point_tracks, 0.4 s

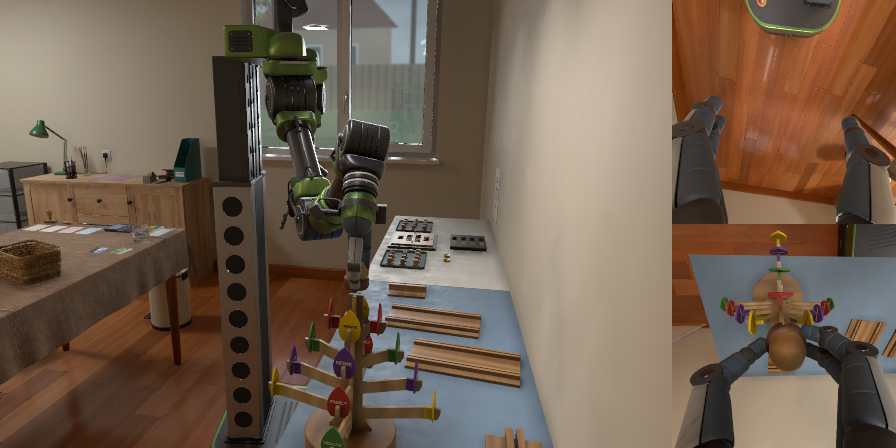R 35 93 876, -2 96 28, 13 -28 95, 34, tips 0 -25 144, 12 26 146, -12 27 146. L -153 10 2112, 0 97 24, -100 -1 5, 126, tips 0 75 145, 12 -74 147, -12 -74 147. Base. Camera 1404, 0 -97 -24
0: (357.9, 210.0, 0.842)
1: (354.0, 283.0, 0.850)
2: (356.8, 271.2, 0.901)
3: (0.000, -0.025, 0.144)
4: (0.012, 0.026, 0.146)
5: (-0.012, 0.027, 0.146)
10: (297.9, 197.2, 2.083)
11: (281.1, 225.2, 2.115)
12: (315.9, 225.6, 2.108)
13: (0.000, 0.075, 0.145)
14: (0.012, -0.074, 0.147)
15: (-0.012, -0.074, 0.147)
base: (0.000, 0.000, 0.000)

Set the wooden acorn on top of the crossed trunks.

0: (357.4, 214.0, 0.840)
1: (354.2, 285.2, 0.856)
2: (356.5, 276.1, 0.894)
3: (0.000, 0.006, 0.131)
4: (0.012, -0.003, 0.135)
5: (-0.012, -0.001, 0.135)
10: (297.9, 197.2, 2.083)
11: (281.0, 225.2, 2.115)
12: (315.8, 225.6, 2.108)
